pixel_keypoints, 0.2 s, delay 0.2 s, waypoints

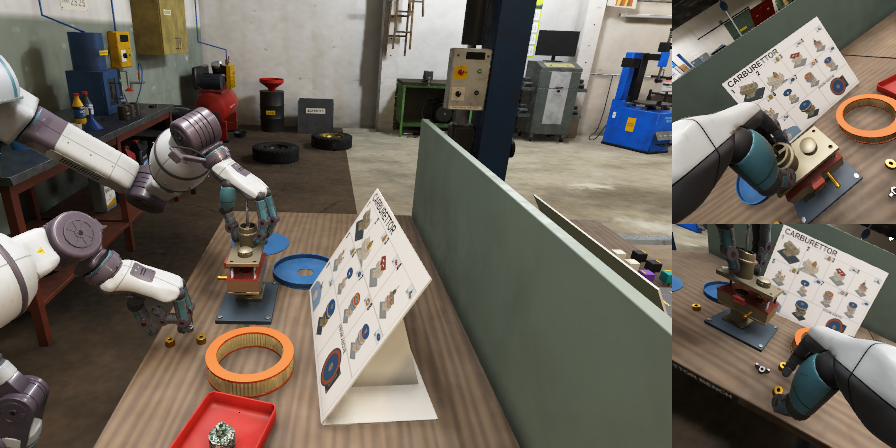R -329 199 895, -2 84 55, 100 -2 8, 20, tips 22 30 153, 22 86 155, 9 54 92. L -197 24 1028, -2 95 31, -99 -7 16, 30, tips 22 -32 153, 33 -83 154, 9 -82 154. Base. Camera 578, 3 -93 -38

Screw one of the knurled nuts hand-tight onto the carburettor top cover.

R320585503320655502344654503t500500501i500501500m500500500 L409434500404512498419513500t503466488i498517495m499517493 B500500500
